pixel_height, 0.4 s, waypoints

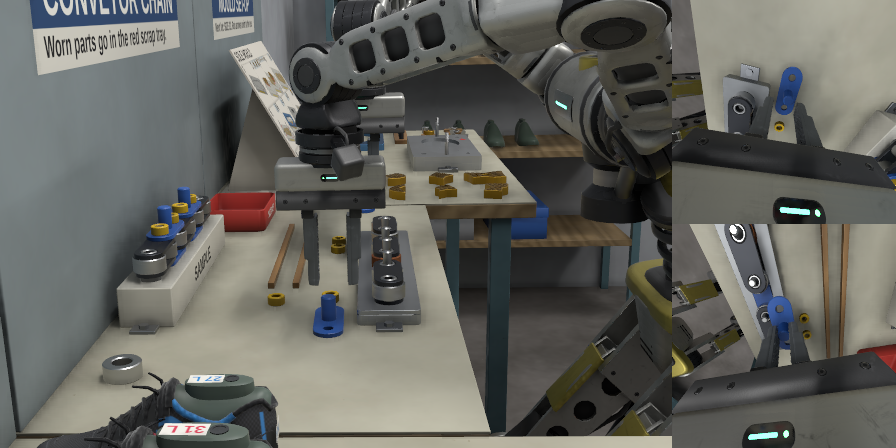R 30 228 1091, 0 100 0, -100 0 4, 15. L -10 269 849, 0 100 0, -100 0 2, 30. Base. Camera 326, -1 25 97, 100 3 0

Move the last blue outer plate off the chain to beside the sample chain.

R301201074500500500485 L367234080500501500517 B500500500
